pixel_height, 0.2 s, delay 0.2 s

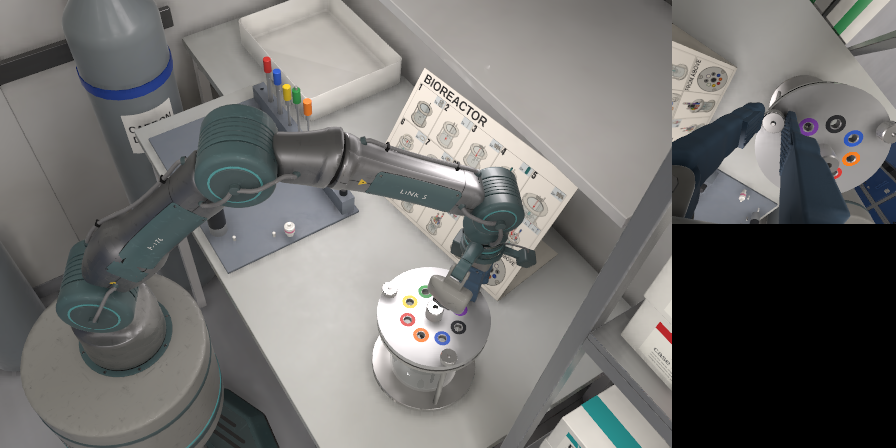R 234 1016 621, 1 100 -1, -55 0 -84, 25. Base. Camera 1223, 0 80 60, 100 0 0

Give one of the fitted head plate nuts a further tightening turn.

R465285206501607501489 B500500500
